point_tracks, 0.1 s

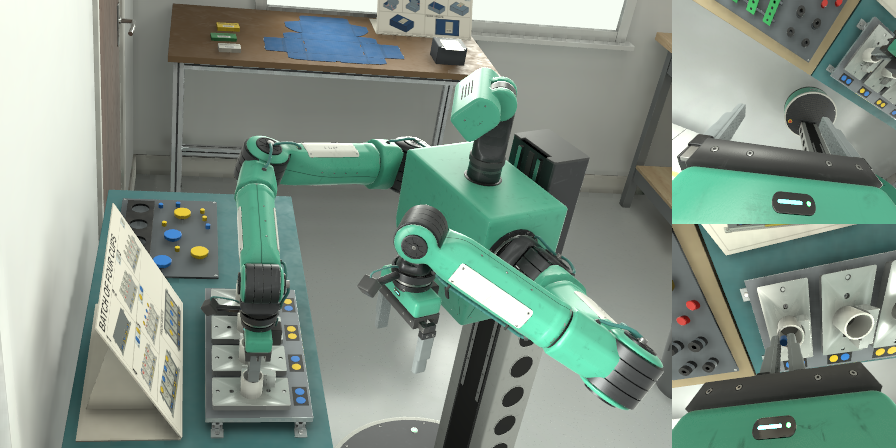R -158 283 1701, -12 85 52, -13 -53 84, 11. L 104 192 1444, -11 85 51, -45 -51 74, 110. Camera 1228, 12 -85 -51
0: (256.9, 321.5, 1.638)
1: (252.8, 376.5, 1.688)
2: (251.9, 365.6, 1.714)
10: (410.6, 281.0, 1.382)
11: (379.5, 317.9, 1.492)
12: (419.8, 366.3, 1.396)

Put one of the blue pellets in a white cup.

0: (257.0, 322.5, 1.642)
1: (252.7, 375.5, 1.695)
2: (252.1, 368.3, 1.712)
10: (410.6, 280.4, 1.383)
11: (379.5, 317.5, 1.492)
12: (419.7, 365.7, 1.396)
